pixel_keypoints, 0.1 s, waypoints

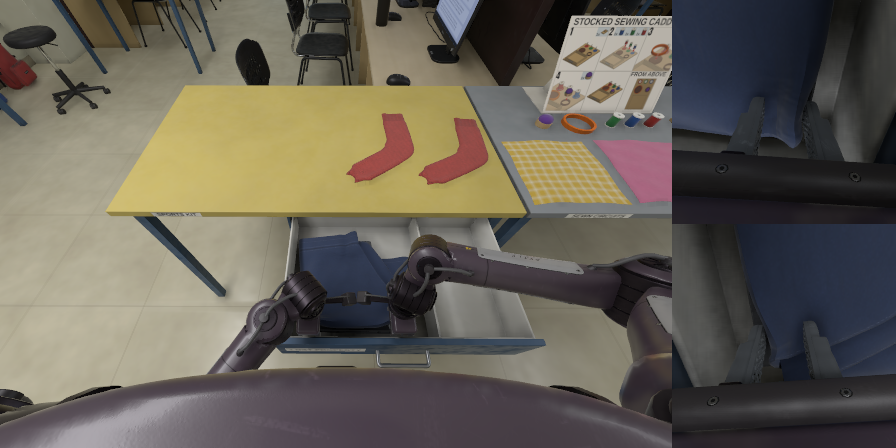R 144 235 666, 0 52 86, 1 -86 52, 33. L -59 236 667, 0 51 86, -1 86 -51, 33. Base. Head 0 55. Camera 739, 0 -57 -82

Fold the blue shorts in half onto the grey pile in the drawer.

R566620479557654483555622483 L471622481474656484476622484 B500500500 E500499
